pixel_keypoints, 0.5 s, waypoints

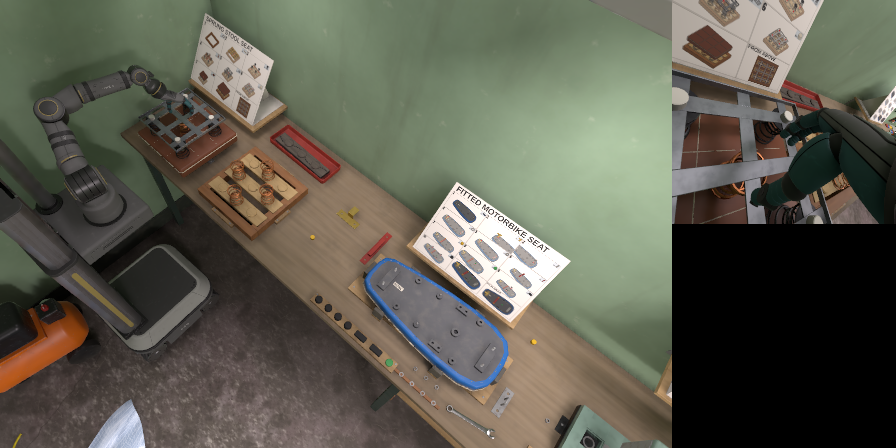R -626 -456 1733, -8 50 86, 100 0 9, 67, tips 12 -1 104, 18 79 106, 3 79 106. Base. Camera 1515, 7 -50 -86

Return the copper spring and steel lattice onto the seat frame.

R341314533338346532357346531t500500500i500500500m500500500 B500500500
